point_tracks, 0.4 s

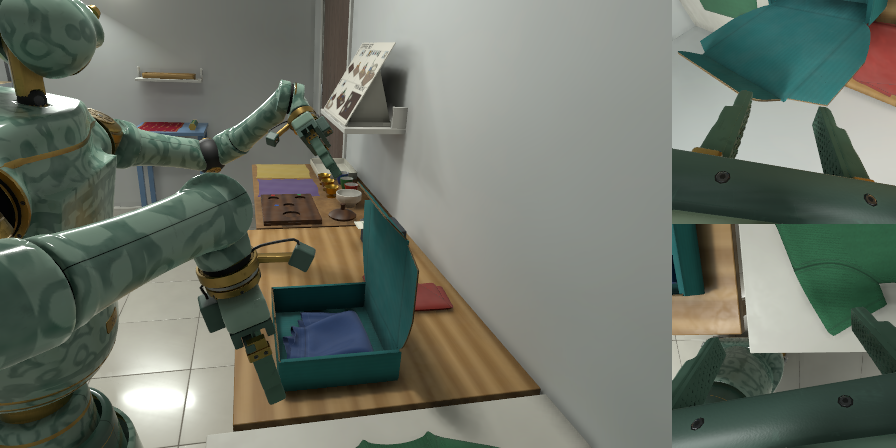R -93 172 561, 19 87 45, 37 36 -86, 110. L -8 -125 974, 49 81 -32, 25 22 94, 54. Base. Camera 572, 4 -93 -37
0: (233.6, 282.0, 0.508)
1: (251.0, 329.9, 0.617)
2: (274.8, 393.9, 0.506)
10: (305.9, 125.8, 1.012)
11: (335.4, 171.8, 1.009)
12: (326.7, 160.5, 0.939)
base: (0.000, 0.000, 0.000)

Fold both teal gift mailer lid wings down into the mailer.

0: (233.5, 282.0, 0.507)
1: (250.9, 329.9, 0.617)
2: (274.7, 394.0, 0.506)
10: (316.7, 121.7, 1.010)
11: (345.0, 169.1, 1.015)
12: (331.4, 163.6, 0.948)
